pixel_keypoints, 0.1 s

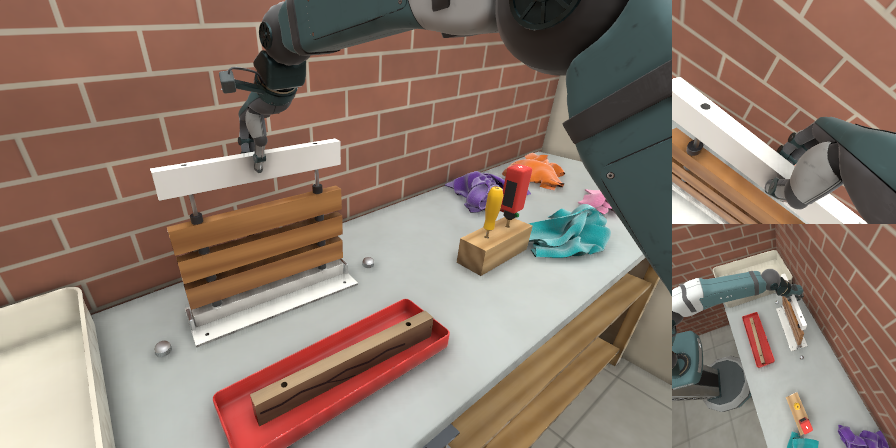R -145 -112 660, -7 90 43, -48 -41 78, 16, tips 16 30 124, 24 61 125, 8 61 125. Base. Camera 527, -3 -88 -48

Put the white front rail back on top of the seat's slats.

R418303502422409511418405493t504531487i497485494m498485493
